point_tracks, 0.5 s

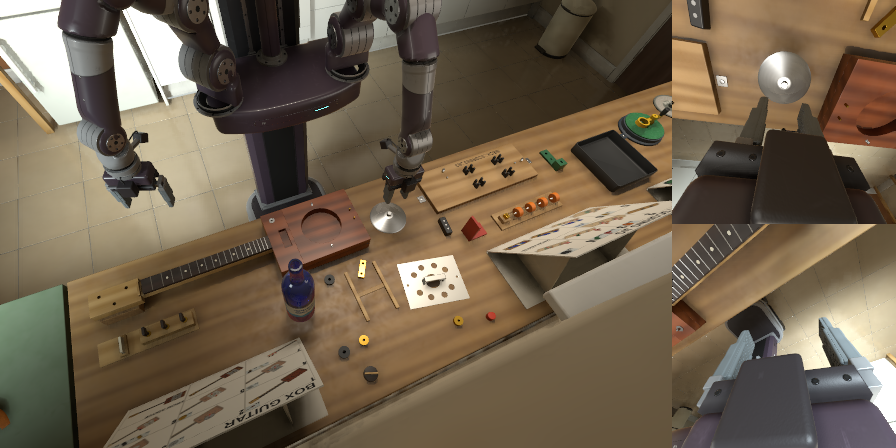R -464 -58 877, -5 51 86, -100 3 -8, 94. L 171 -82 1014, -6 50 87, -93 29 -23, 44. Base. Camera 948, 5 -50 -86
0: (126.0, 168.8, 0.774)
1: (171.8, 199.1, 0.881)
2: (124.1, 200.3, 0.872)
10: (404.0, 168.0, 0.910)
11: (384.6, 197.5, 1.007)
12: (404.5, 191.5, 1.022)
base: (0.000, 0.000, 0.000)

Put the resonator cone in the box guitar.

0: (126.0, 170.2, 0.773)
1: (171.8, 200.3, 0.881)
2: (124.2, 201.5, 0.872)
10: (401.2, 176.1, 0.939)
11: (382.6, 204.1, 1.035)
12: (402.0, 198.1, 1.050)
